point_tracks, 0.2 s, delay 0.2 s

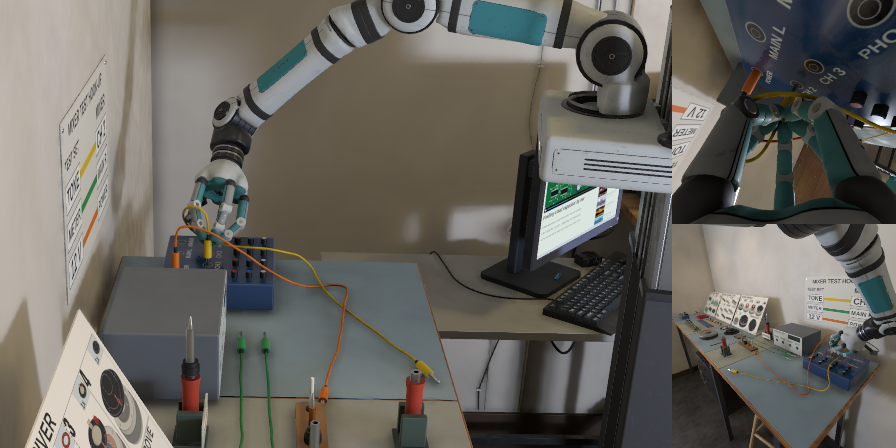R -225 22 1970, -14 87 -47, 91 -7 -41, 9, tips 0 -12 144, 11 -3 143, 8 10 144, -6 11 145, -13 -6 144. Camera 853, 5 -93 -36
0: (221.9, 178.4, 2.027)
1: (202.4, 236.1, 1.976)
2: (216.2, 235.0, 1.965)
3: (0.000, -0.012, 0.144)
4: (0.011, -0.003, 0.143)
5: (0.008, 0.010, 0.144)
6: (-0.006, 0.011, 0.145)
7: (-0.013, -0.006, 0.144)

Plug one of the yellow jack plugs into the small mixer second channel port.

0: (222.8, 185.7, 2.033)
1: (205.5, 243.2, 1.980)
2: (215.1, 242.5, 1.972)
3: (0.000, -0.011, 0.144)
4: (0.010, -0.003, 0.143)
5: (0.006, 0.009, 0.143)
6: (-0.004, 0.006, 0.143)
7: (-0.010, -0.003, 0.142)
